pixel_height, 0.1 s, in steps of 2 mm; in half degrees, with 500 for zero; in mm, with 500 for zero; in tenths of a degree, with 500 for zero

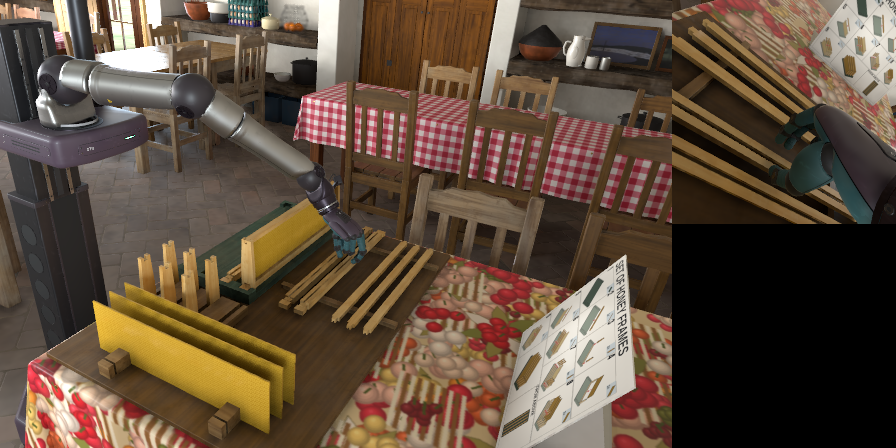R 67 703 1203, 0 100 0, 88 0 -48, 29, tips 15 25 124, 24 69 125, 7 69 125, -10 40 66, -21 39 60. Base. Camera 1526, 2 45 89, 100 -5 0

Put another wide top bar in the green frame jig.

R347255410500500500501t500499500i500500500m500500500r500500500l501500500 B500500500
